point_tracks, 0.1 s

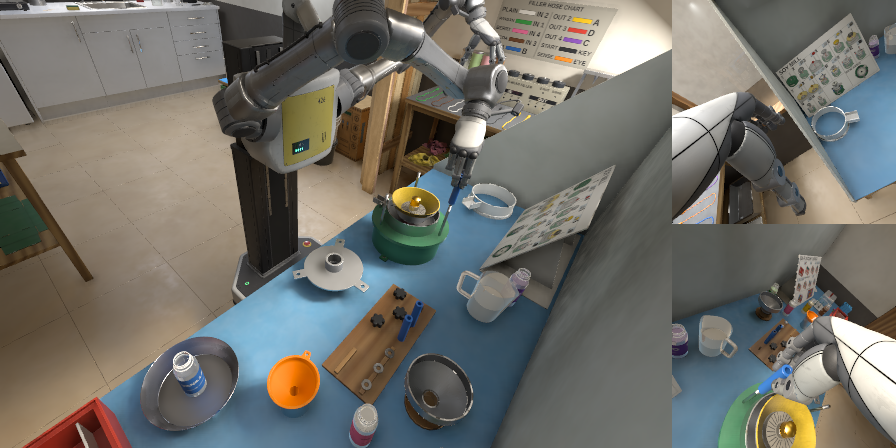R 311 -110 791, -4 78 62, -46 54 -71, 8, tips 17 38 134, 26 63 136, 7 62 135, -11 47 60. L 491 -542 1102, -7 76 65, -74 -48 48, 104, tips 9 10 133, 25 -112 135, 7 -113 135, -11 -113 131. Base. Camera 1464, 7 -76 -65
0: (474.3, 133.3, 0.716)
1: (460.1, 176.7, 0.801)
2: (458.0, 181.7, 0.781)
3: (0.017, 0.038, 0.134)
4: (0.026, 0.063, 0.136)
5: (0.007, 0.062, 0.135)
6: (-0.011, 0.047, 0.060)
10: (488.7, 27.9, 1.025)
11: (459.1, 63.6, 1.132)
12: (492.8, 72.1, 1.073)
13: (0.009, 0.010, 0.133)
14: (0.025, -0.112, 0.135)
15: (0.007, -0.113, 0.135)
16: (-0.011, -0.113, 0.131)
base: (0.000, 0.000, 0.000)

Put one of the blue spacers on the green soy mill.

0: (473.5, 134.9, 0.718)
1: (459.1, 178.7, 0.800)
2: (457.7, 182.3, 0.786)
3: (0.015, 0.051, 0.130)
4: (0.025, 0.055, 0.132)
5: (0.006, 0.056, 0.132)
6: (-0.012, 0.047, 0.060)
10: (488.6, 27.8, 1.024)
11: (459.0, 63.5, 1.132)
12: (492.7, 72.0, 1.072)
